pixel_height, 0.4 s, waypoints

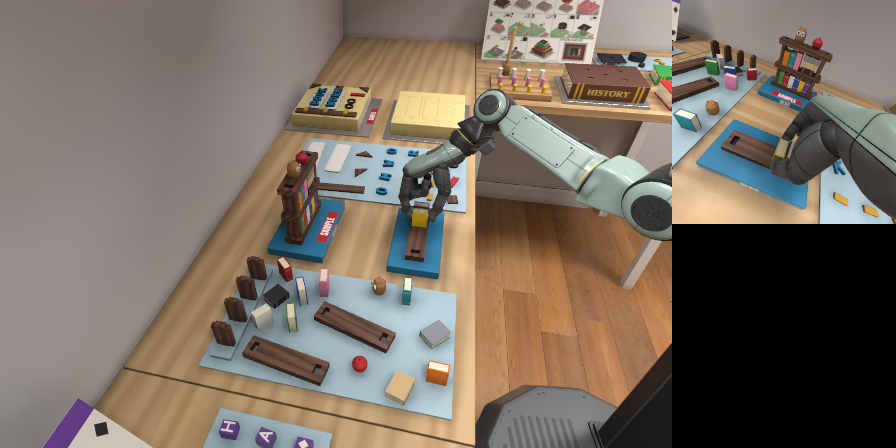R 167 622 744, -7 94 -32, -97 1 26, 16, tips 20 31 148, 21 79 150, 8 54 76, -14 52 67. Camera 690, -2 66 75, 100 3 0

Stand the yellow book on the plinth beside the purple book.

R419212066500500501486t500503499i500497499m500499501r500499500
